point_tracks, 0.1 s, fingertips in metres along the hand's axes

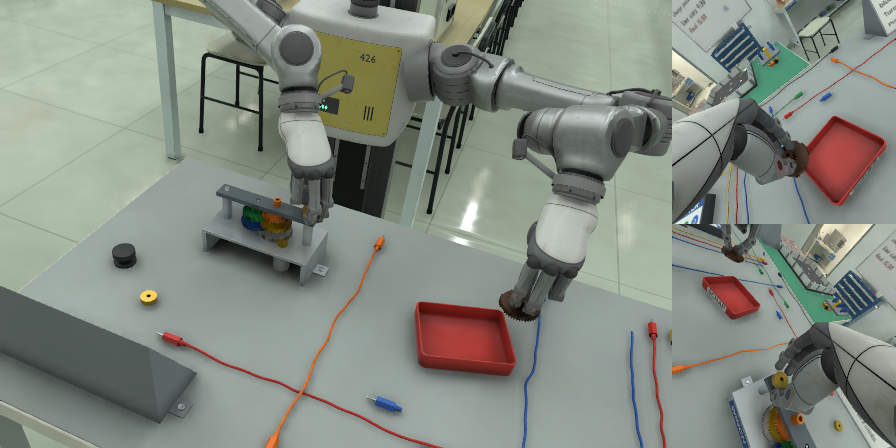R -40 -28 884, -12 78 61, 26 62 -74, 28, tips 15 28 134, 26 72 135, 7 73 135, -11 44 70. L 262 99 770, -11 78 61, 36 -54 76, 9, tips 16 -37 134, 26 -63 136, 7 -61 135, -11 -46 63. Camera 648, 11 -79 -61
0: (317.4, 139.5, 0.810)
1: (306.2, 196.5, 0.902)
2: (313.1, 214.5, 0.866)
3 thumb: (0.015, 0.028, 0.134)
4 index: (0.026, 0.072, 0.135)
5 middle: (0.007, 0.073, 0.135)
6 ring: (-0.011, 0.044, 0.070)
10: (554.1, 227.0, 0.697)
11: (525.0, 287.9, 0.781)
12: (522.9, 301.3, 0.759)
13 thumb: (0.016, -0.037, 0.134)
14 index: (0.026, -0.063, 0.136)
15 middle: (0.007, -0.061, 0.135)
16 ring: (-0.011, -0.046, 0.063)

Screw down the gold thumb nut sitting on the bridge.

0: (316.1, 139.2, 0.809)
1: (300.4, 197.7, 0.896)
2: (318.2, 213.2, 0.869)
3 thumb: (0.014, 0.028, 0.133)
6 ring: (-0.011, 0.043, 0.071)
10: (554.1, 227.1, 0.696)
11: (524.8, 290.0, 0.777)
12: (523.3, 299.3, 0.762)
13 thumb: (0.018, -0.044, 0.132)
14 index: (0.025, -0.058, 0.134)
15 middle: (0.007, -0.058, 0.134)
